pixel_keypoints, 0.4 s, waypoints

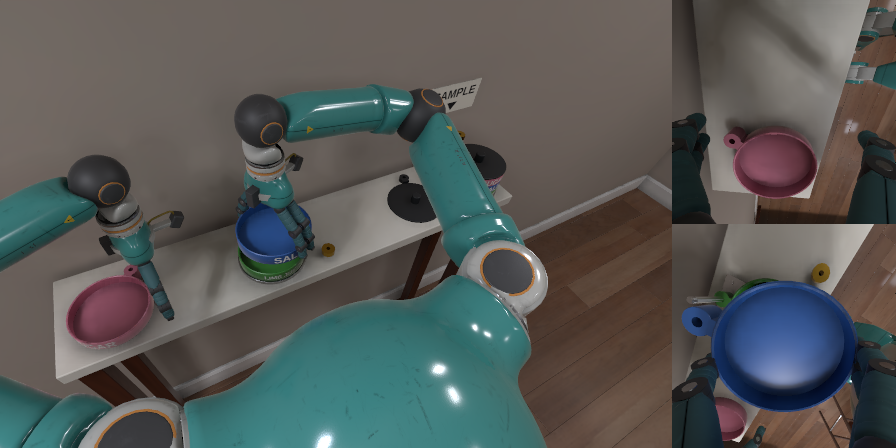R -117 11 684, -6 66 75, 85 43 -31, 126, tips 0 -76 144, 12 75 145, -12 75 145. L -332 98 672, -5 66 75, 54 65 -54, 126, tips 0 88 138, 12 -87 138, -12 -87 138. Base. Camera 651, 6 -66 -75

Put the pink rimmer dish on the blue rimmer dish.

R428437493406484492465534495t500527507i500479506m500479506 L231542435266658433264557452t500500500i500500500m500500499
